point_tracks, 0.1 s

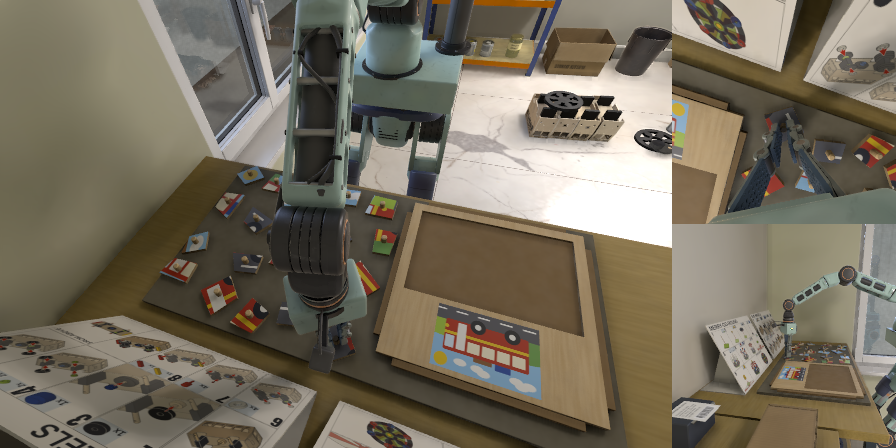R -2 188 527, 8 62 78, -96 24 -10, 11. Base. Camera 576, -7 -62 -78
0: (327.1, 305.6, 0.433)
1: (342.8, 332.3, 0.529)
2: (325.3, 337.3, 0.526)
base: (0.000, 0.000, 0.000)

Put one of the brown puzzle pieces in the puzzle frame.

0: (326.3, 302.9, 0.426)
1: (339.5, 331.2, 0.521)
2: (327.7, 334.6, 0.519)
